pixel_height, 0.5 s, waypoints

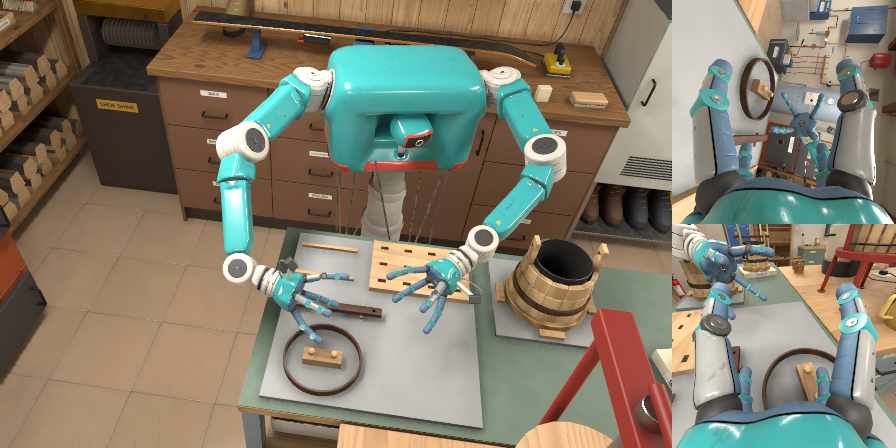R 36 921 712, 93 15 -34, -34 70 -63, 126, tips 0 -73 123, 73 0 123, 0 72 123, -73 0 123. L 205 911 726, -77 31 -56, 24 -67 -70, 126, tips 0 73 123, 72 0 123, 0 -72 124, -73 0 123. Base. Camera 1060, 3 69 73, 100 -5 0

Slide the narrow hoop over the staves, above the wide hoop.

R329309134500500500500t500501500i500500500m500500500r500500500 L408306136500500500500t500500500i500500500m500500500r500500500 B500500500
